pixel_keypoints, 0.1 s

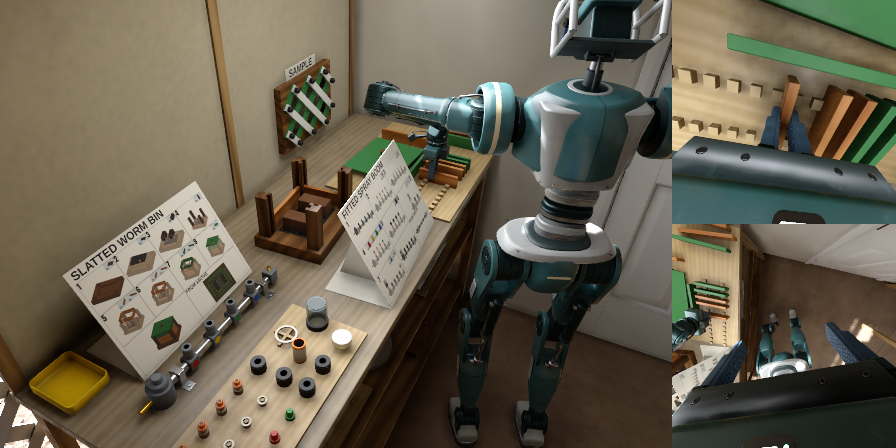R 735 -522 1541, 1 80 59, 100 4 -7, 110. L 339 -176 1820, 1 80 60, 49 -52 70, 11. Base. Camera 1835, -1 -80 -59

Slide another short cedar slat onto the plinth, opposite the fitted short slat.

L598374497596418495594422499 B500500500
